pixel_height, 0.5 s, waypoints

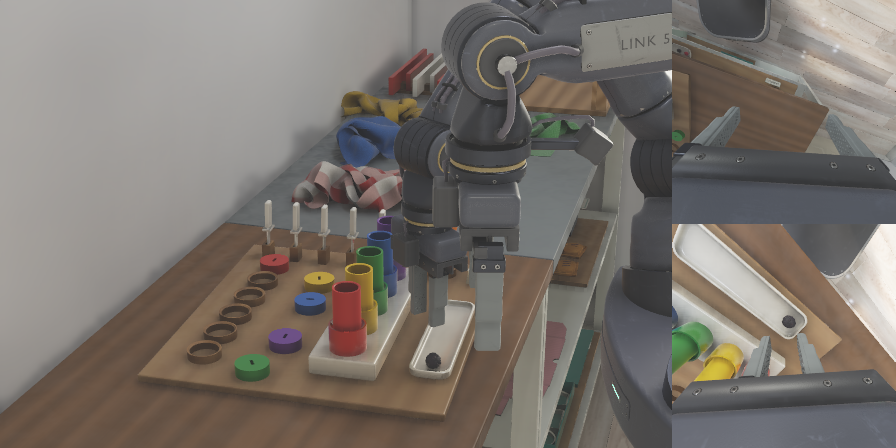R 105 659 1323, 0 100 0, 49 1 -87, 33. L 119 433 879, 0 100 0, -7 0 -100, 110. Base. Camera 758, -1 37 93, 100 2 0

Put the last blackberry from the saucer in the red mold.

R432347045500500500500 L483302325500500500500 B500500500
